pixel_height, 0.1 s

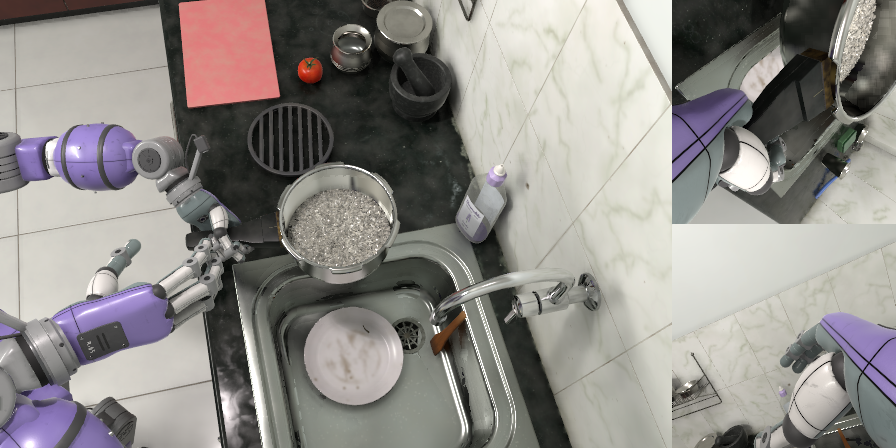R -154 648 279, 25 44 86, 96 -25 -15, 72, tips 15 3 124, 21 89 126, 4 92 125, -12 92 122. L -124 1023 429, 42 -17 -89, -47 -88 -5, 0, tips 12 -60 110, 21 -46 95, 6 -39 63, -8 -33 61. Camera 1180, 3 90 44, 100 -4 0

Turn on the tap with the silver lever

R175252531500501500490t500502500i500496500m500493500r500493500 L239261160504500494501t508476480i498514492m501503495r498494501
